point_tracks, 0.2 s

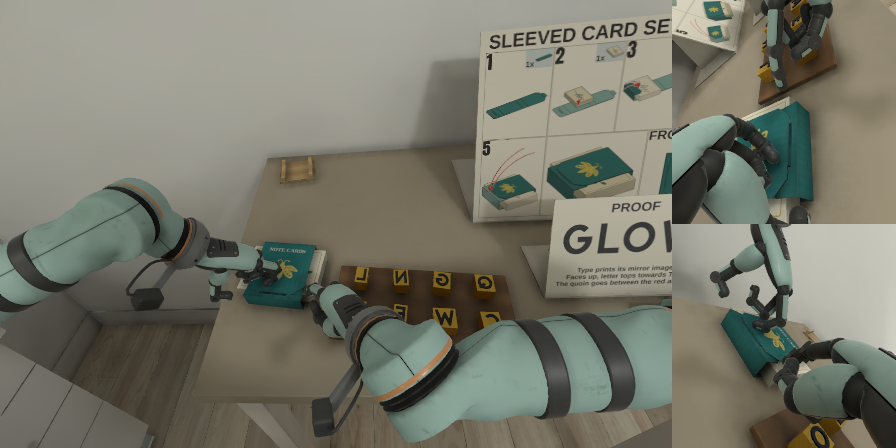R -9 136 451, -16 51 84, -37 -82 43, 0, tips 28 66 80, 24 92 102, 5 34 54. L -131 103 500, 3 73 68, -92 29 -27, 28, tips 13 -11 90, 13 -67 91, 5 -37 62. Base. Head 22 30. Camera 439, -10 -70 -70
0: (344.2, 292.9, 0.350)
1: (331.1, 329.7, 0.447)
2: (325.8, 315.7, 0.456)
3: (0.028, 0.066, 0.080)
4: (0.024, 0.092, 0.102)
5: (0.005, 0.034, 0.054)
10: (228.6, 235.2, 0.419)
11: (232.1, 297.0, 0.494)
12: (263.7, 286.0, 0.507)
13: (0.013, -0.011, 0.090)
14: (0.013, -0.067, 0.091)
15: (0.005, -0.037, 0.062)
base: (0.000, 0.000, 0.000)
head: (0.380, 0.520)

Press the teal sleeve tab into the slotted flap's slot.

0: (344.2, 292.8, 0.351)
1: (331.1, 329.6, 0.447)
2: (325.7, 315.6, 0.456)
3: (0.028, 0.065, 0.080)
4: (0.024, 0.093, 0.102)
5: (0.005, 0.033, 0.054)
10: (228.1, 233.8, 0.418)
11: (231.2, 296.1, 0.493)
12: (263.4, 285.0, 0.506)
13: (0.012, -0.011, 0.090)
14: (0.012, -0.069, 0.092)
